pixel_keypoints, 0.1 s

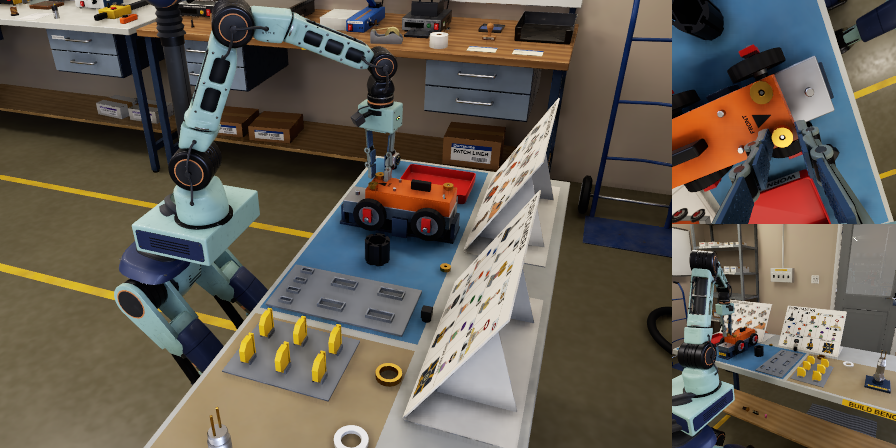R 113 -137 1604, 3 86 52, -87 -24 44, 31. Base. Camera 848, -3 -86 -51

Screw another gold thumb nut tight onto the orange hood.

R543356501552420507533421495 B500500500
